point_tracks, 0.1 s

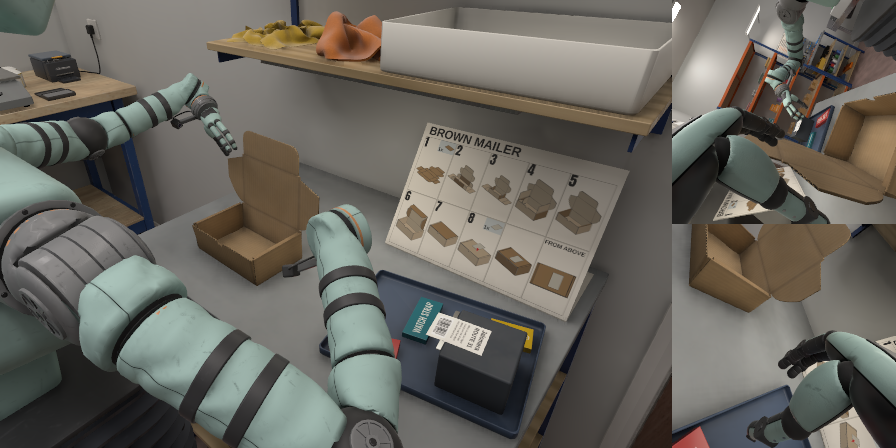R 7 92 797, 12 76 63, -6 -63 77, 59, tips 12 4 105, 18 75 106, 3 75 105. L -262 -180 1092, 49 85 20, -33 -3 94, 81, tips 13 9 104, 18 -87 105, 4 -87 105. Base. Camera 1415, -1 -85 -52
0: (329.8, 223.4, 0.721)
1: (340.4, 291.8, 0.767)
2: (337.2, 259.7, 0.828)
3: (0.012, 0.004, 0.105)
4: (0.018, 0.075, 0.106)
5: (0.003, 0.075, 0.105)
10: (199.8, 104.4, 1.069)
11: (225.1, 151.4, 1.140)
12: (229.3, 146.1, 1.045)
13: (0.013, 0.009, 0.104)
14: (0.018, -0.087, 0.105)
15: (0.004, -0.087, 0.105)
base: (0.000, 0.000, 0.000)

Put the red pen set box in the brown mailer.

0: (344.2, 227.7, 0.709)
1: (348.2, 300.9, 0.746)
2: (350.5, 266.5, 0.814)
3: (0.012, 0.000, 0.105)
4: (0.018, 0.078, 0.106)
5: (0.003, 0.078, 0.105)
10: (199.6, 104.4, 1.069)
11: (224.8, 151.4, 1.140)
12: (229.1, 146.2, 1.045)
14: (0.018, -0.088, 0.105)
15: (0.004, -0.088, 0.105)
